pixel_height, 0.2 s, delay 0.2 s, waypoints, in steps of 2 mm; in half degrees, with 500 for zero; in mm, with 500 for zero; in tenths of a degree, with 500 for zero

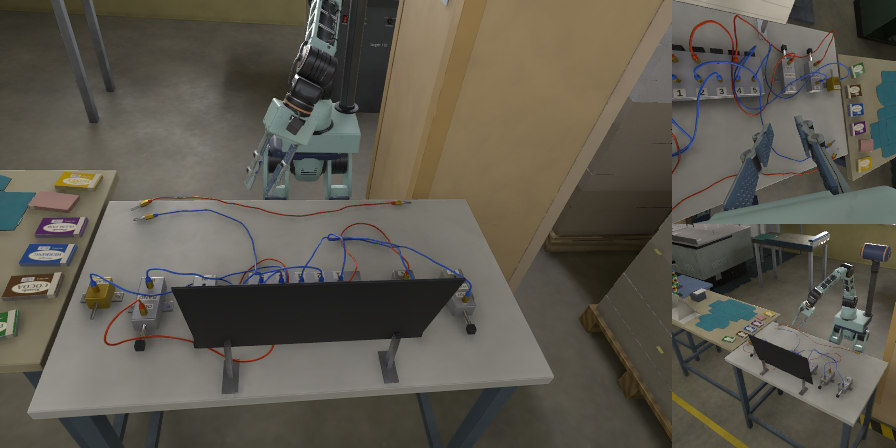R -113 633 806, -39 87 -30, -86 -46 -23, 40. Base. Camera 1809, 6 68 73, 100 -9 0

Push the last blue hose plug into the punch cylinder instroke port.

R236171588519477517500 B500500500
